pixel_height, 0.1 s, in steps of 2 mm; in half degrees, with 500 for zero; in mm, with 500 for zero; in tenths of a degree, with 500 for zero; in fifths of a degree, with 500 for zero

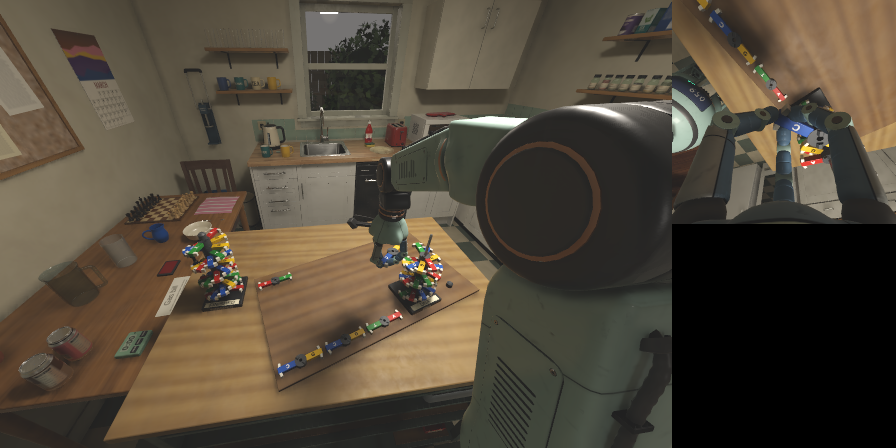R 130 432 448, 0 100 1, 66 -1 75, 14, tips 0 -15 144, 13 7 144, -13 7 144. Base. Head -25 35. Camera 1573, 0 57 82, 100 0 0

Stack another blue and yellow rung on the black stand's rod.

R403245593499452499486t500518490i475487482m524486482 B500500500 E501500
